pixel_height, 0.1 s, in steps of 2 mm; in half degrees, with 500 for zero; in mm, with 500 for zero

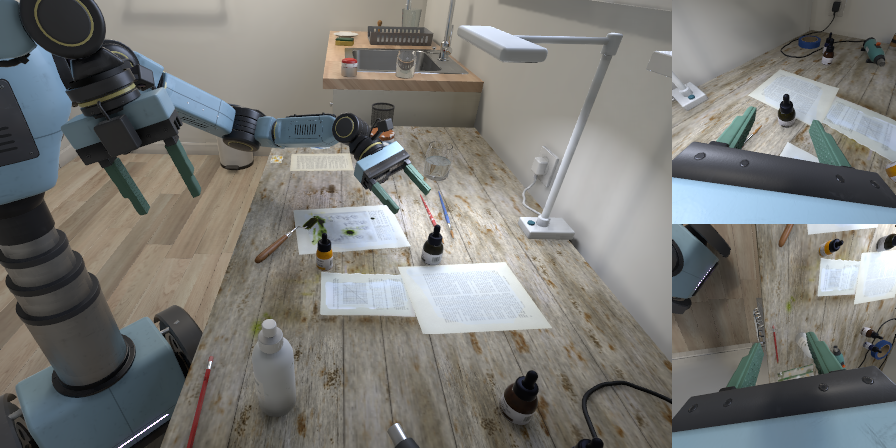R -216 252 435, 28 96 0, 94 -27 21, 61. L 161 397 690, 57 42 -70, -82 24 -53, 75. Camera 1268, 1 56 83, 100 -2 0

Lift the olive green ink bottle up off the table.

R173192508513542497496 L412206426479491508497
